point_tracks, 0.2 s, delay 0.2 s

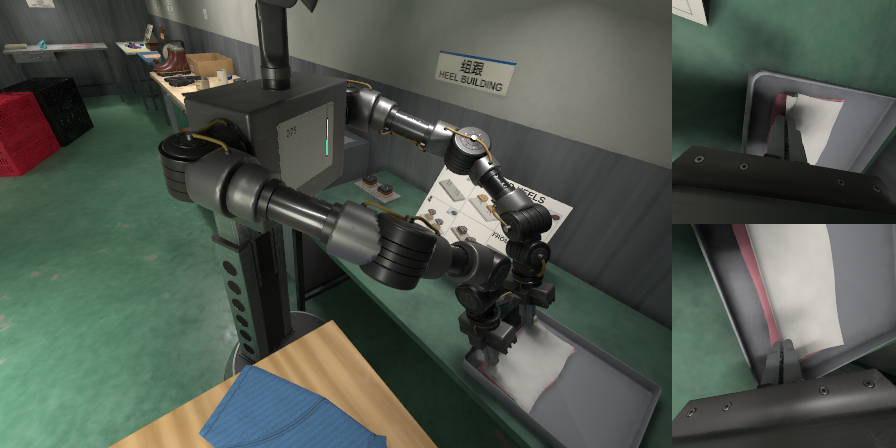R 372 321 751, 33 86 40, 54 17 -82, 2. L 514 260 844, 20 93 32, 59 15 -80, 2. Base. Camera 723, 3 -81 -59
0: (483.7, 320.5, 0.703)
1: (486.3, 354.9, 0.760)
2: (495.2, 359.8, 0.742)
10: (526.4, 280.8, 0.805)
11: (530.9, 321.3, 0.835)
12: (522.0, 318.0, 0.853)
base: (0.000, 0.000, 0.000)

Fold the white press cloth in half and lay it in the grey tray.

0: (484.1, 321.0, 0.702)
1: (483.9, 354.0, 0.764)
2: (497.6, 361.6, 0.736)
10: (526.3, 281.2, 0.805)
11: (533.3, 322.3, 0.831)
12: (519.6, 317.2, 0.858)
